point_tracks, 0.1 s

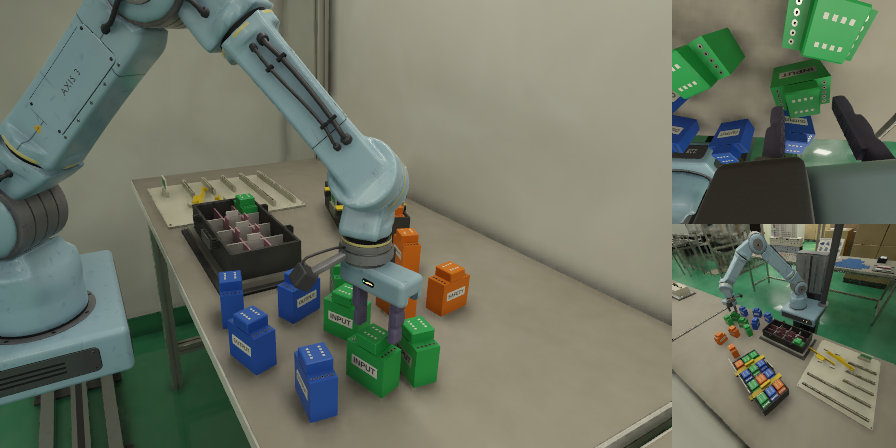R 37 124 635, -1 93 38, 70 28 -66, 48. Base. Camera 441, 1 -93 -38
0: (365.7, 233.5, 0.590)
1: (344.5, 305.2, 0.658)
2: (381.8, 325.8, 0.613)
base: (0.000, 0.000, 0.000)

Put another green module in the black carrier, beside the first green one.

0: (366.3, 247.0, 0.596)
1: (345.3, 316.8, 0.663)
2: (382.3, 338.0, 0.618)
